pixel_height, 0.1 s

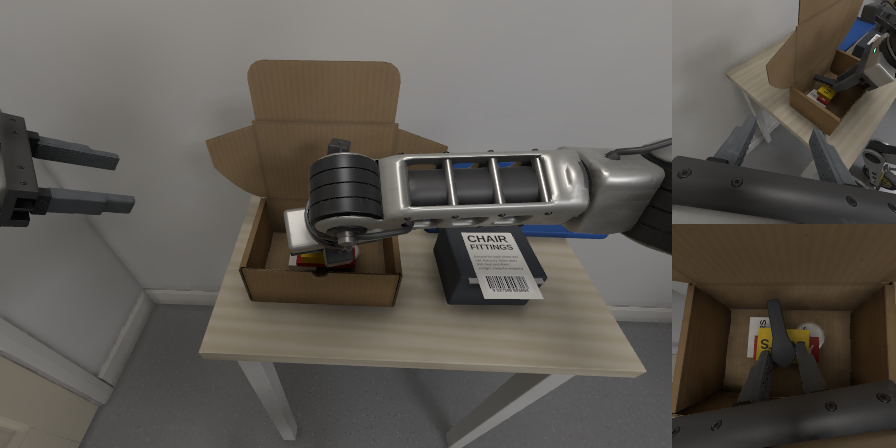R -13 364 310, -10 87 48, 98 0 21, 29. L -261 232 292, 58 62 53, 53 21 -82, 64. Base. Head 2 46. Camera 435, 0 72 69, 100 0 0

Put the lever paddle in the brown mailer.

R327247059500500500497 L111180203 B500500500
